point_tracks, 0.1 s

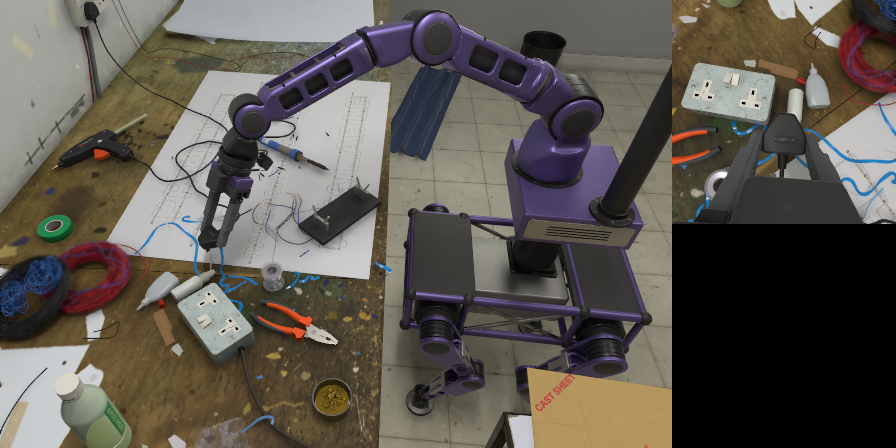R -237 19 992, -35 86 38, -70 -51 50, 43. Camera 860, 0 -70 -72
0: (229.7, 177.5, 0.947)
1: (222.7, 241.0, 0.976)
2: (203.9, 224.3, 1.008)

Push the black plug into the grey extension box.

0: (225.5, 198.4, 0.913)
1: (215.1, 261.5, 0.946)
2: (200.2, 245.7, 0.974)
